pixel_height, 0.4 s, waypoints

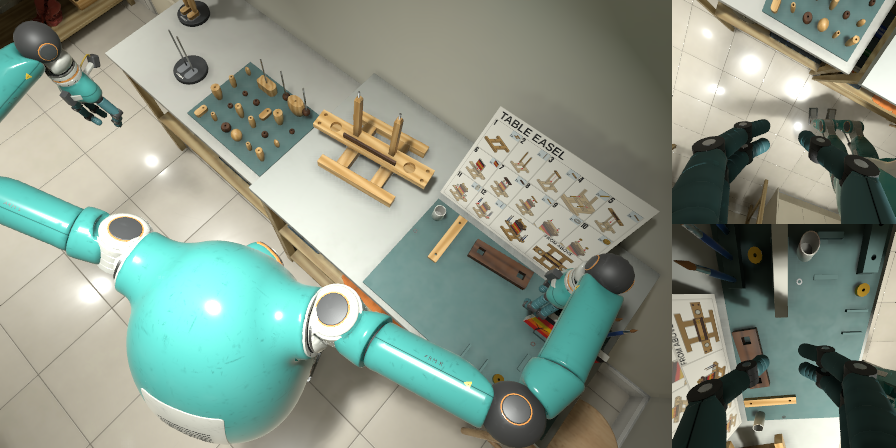R 445 929 175, -7 100 2, -65 -3 -76, 31, tips 0 -25 145, 12 24 146, -12 24 147. L -562 801 579, 0 100 0, 95 0 -33, 30, tips 0 25 146, 12 -23 147, -12 -23 147. Base. Camera 1102, -2 93 36, 100 2 0

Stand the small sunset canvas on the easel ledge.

R584332170497504493501t500500500i500500500m500500500 L107118302500500500499t500501500i500500500m500500500
